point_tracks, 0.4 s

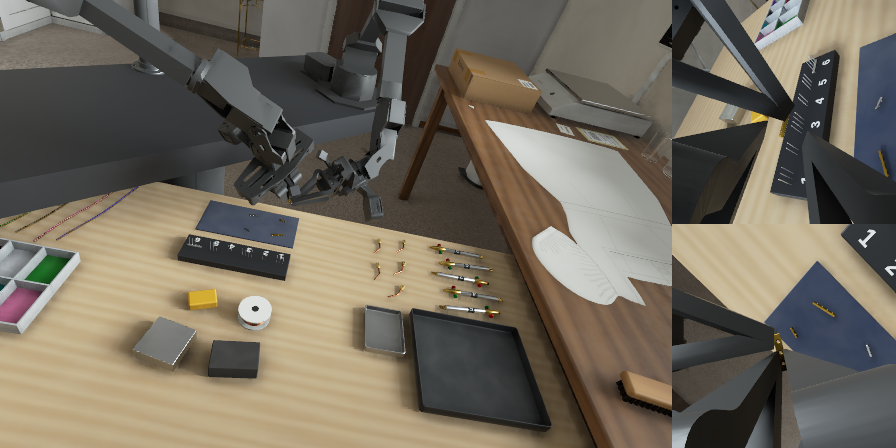R -97 -56 727, 1 44 90, -64 69 -33, 3. L -74 -44 741, -83 50 -26, -18 20 96, 22. Camera 558, 21 -75 -63
0: (273.1, 155.1, 0.619)
1: (287.3, 189.3, 0.731)
2: (278.9, 197.5, 0.723)
10: (347.8, 170.8, 0.772)
11: (295.5, 202.8, 0.761)
12: (297.4, 197.2, 0.721)

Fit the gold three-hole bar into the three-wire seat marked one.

0: (268.6, 152.4, 0.622)
1: (282.5, 195.6, 0.725)
2: (276.5, 203.0, 0.715)
10: (364.0, 157.5, 0.785)
11: (313.1, 191.3, 0.780)
12: (318.4, 183.2, 0.723)
